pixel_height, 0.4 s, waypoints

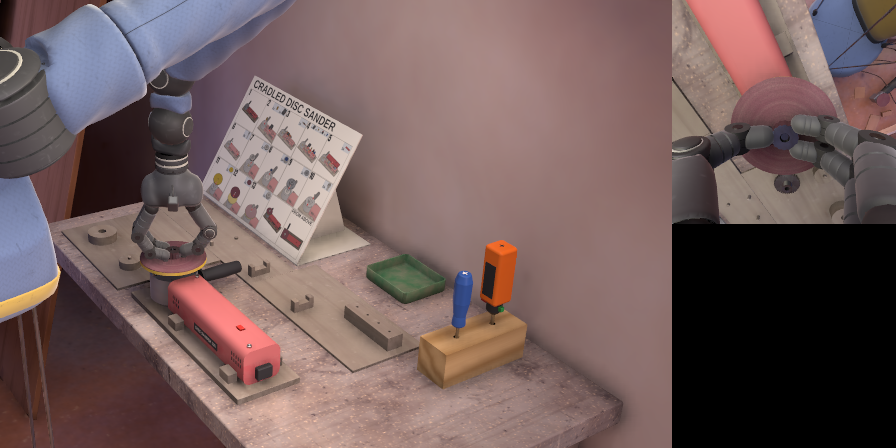R -261 927 1695, 0 100 -1, -99 0 -10, 16, tips 0 -22 158, 15 16 161, -15 17 160. Base. Camera 1026, 2 45 89, 100 -5 0

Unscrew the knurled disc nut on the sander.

R172253100500409500501t500499500i500499500m500500500 B500500500
